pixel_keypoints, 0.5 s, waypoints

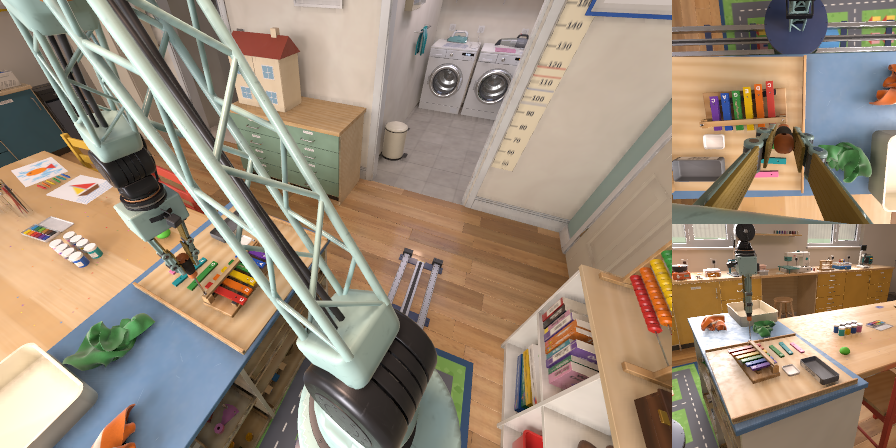R -447 114 799, 0 72 69, -58 56 -59, 32. Camera 1648, 0 -72 -69

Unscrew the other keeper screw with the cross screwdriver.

R331514498353554481345556516
